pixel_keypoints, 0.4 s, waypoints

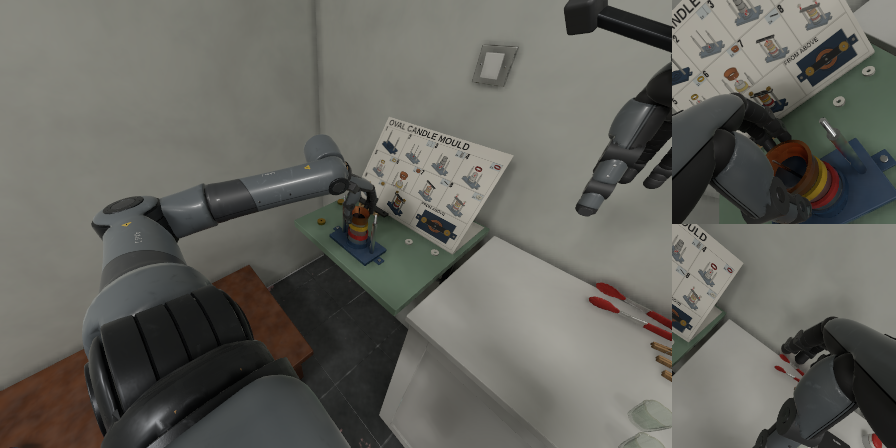R 305 -44 291, 0 78 63, 77 -40 49, 96, tips 17 -13 122, 29 106 124, 6 107 125, -18 107 121. L 64 -29 709, 1 78 62, -75 42 -52, 59, tips 17 -9 124, 27 -84 125, 6 -84 125, -13 -41 66. Camera 543, 0 -78 -63

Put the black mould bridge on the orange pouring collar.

R856254500 L529396513520462522533451502t500487500i499513500m500515500r500500500
